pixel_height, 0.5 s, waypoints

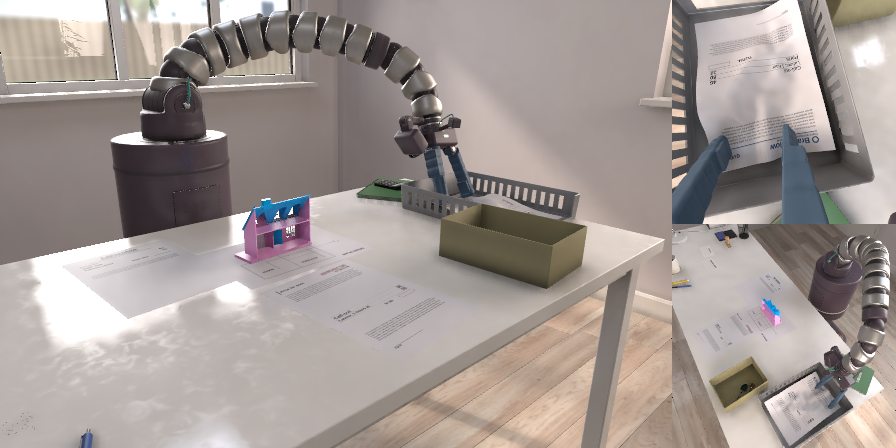R 279 359 1308, 17 92 -36, -78 -9 -62, 88. Camera 381, 0 31 95, 100 0 0

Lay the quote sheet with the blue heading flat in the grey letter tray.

R440201015498501503508
